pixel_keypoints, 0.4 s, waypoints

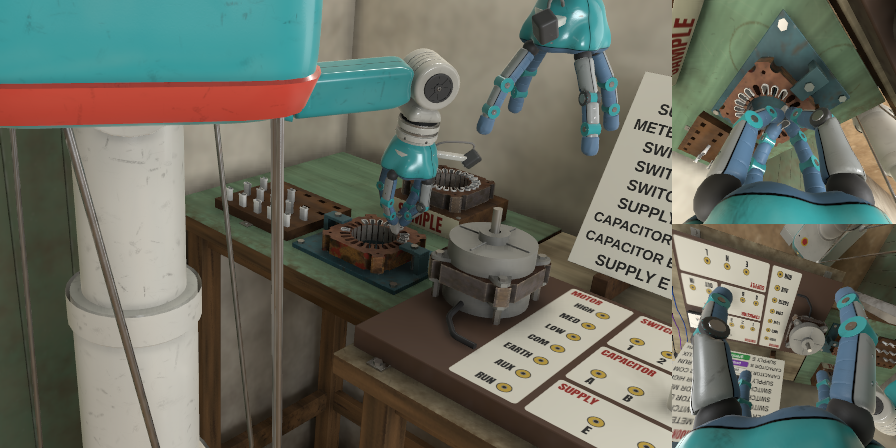R 219 -104 805, -6 92 40, -28 -40 87, 126, tips 0 -73 123, 72 0 123, 0 72 123, -72 0 123. L 93 -13 1177, -16 86 48, 71 44 -56, 10, tips 0 11 123, 9 0 123, 0 -12 123, -9 0 124. Base. Camera 534, 6 -92 -40

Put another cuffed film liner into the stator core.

R732167500 L579386499568500501557492496t500496499i494500497m500506497r507500497 B500500500
